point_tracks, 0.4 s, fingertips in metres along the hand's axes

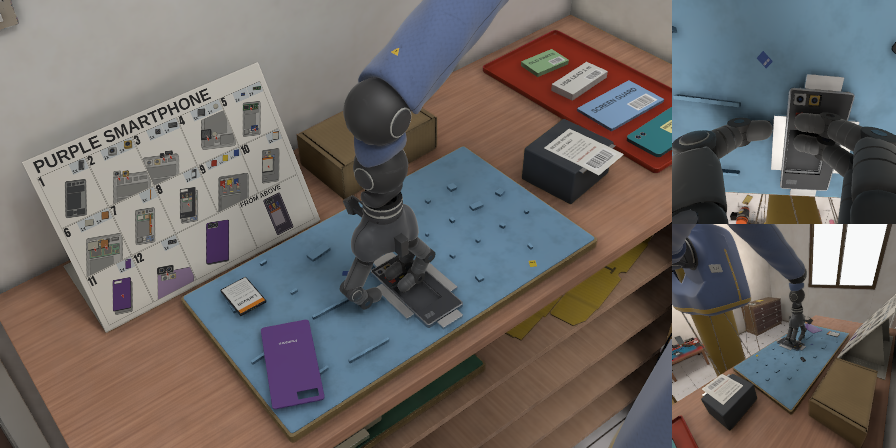R 83 108 1358, 8 72 69, 80 -46 39, 25, tips 0 -25 159, 15 21 153, -15 23 159. Camera 1034, -8 -73 -68
0: (383.4, 237.6, 1.275)
1: (375.3, 296.8, 1.349)
2: (396.9, 283.3, 1.367)
3 thumb: (0.000, -0.025, 0.159)
4 index: (0.015, 0.021, 0.153)
5 middle: (-0.015, 0.023, 0.159)

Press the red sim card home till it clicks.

0: (380.4, 230.0, 1.264)
1: (371.4, 291.8, 1.335)
2: (395.1, 277.3, 1.355)
4 index: (0.015, 0.027, 0.165)
5 middle: (-0.015, 0.024, 0.160)
